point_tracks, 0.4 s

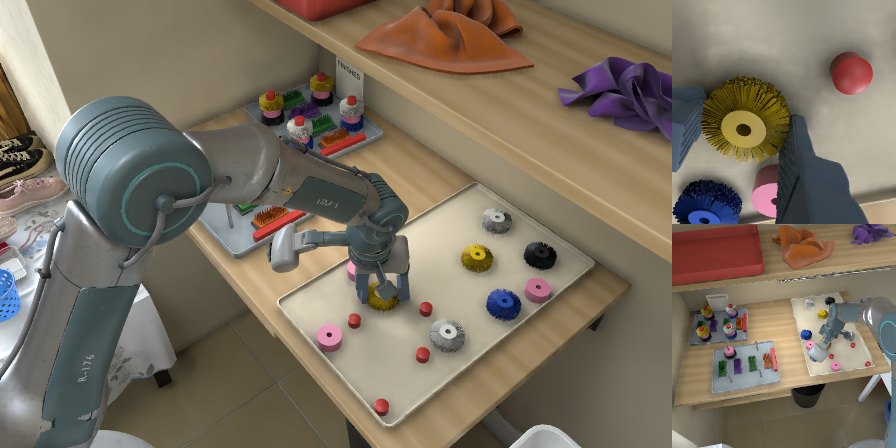R 55 121 1006, 1 58 82, -100 3 -1, 53. Base. Camera 816, -1 -71 -70
0: (368.9, 255.5, 0.908)
1: (386.9, 291.1, 1.006)
2: (345.2, 292.2, 1.006)
base: (0.000, 0.000, 0.000)

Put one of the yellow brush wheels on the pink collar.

0: (369.3, 248.5, 0.898)
1: (384.7, 285.3, 0.996)
2: (347.9, 286.3, 0.995)
